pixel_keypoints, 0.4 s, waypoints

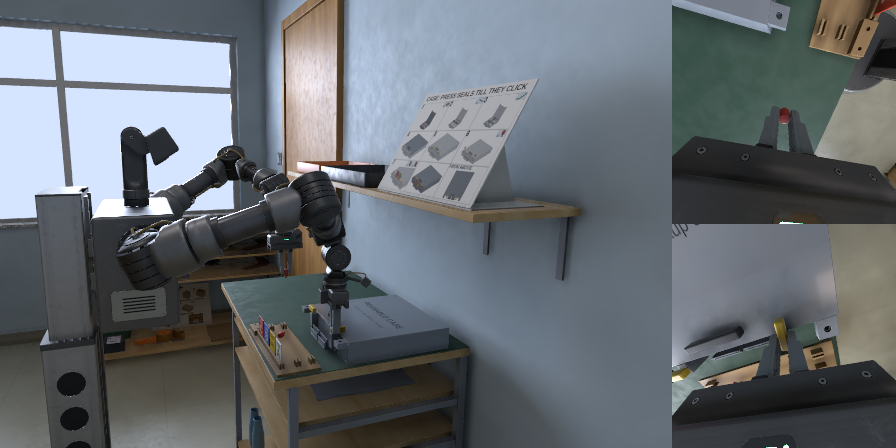R -2 289 1360, -1 98 17, 26 17 -95, 12. L -172 155 1659, 1 99 12, -93 5 -36, 14. Base. Camera 1381, 1 -99 -17

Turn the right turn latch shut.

R499591500497651497500655503 L448514500445567501452566499 B500500500
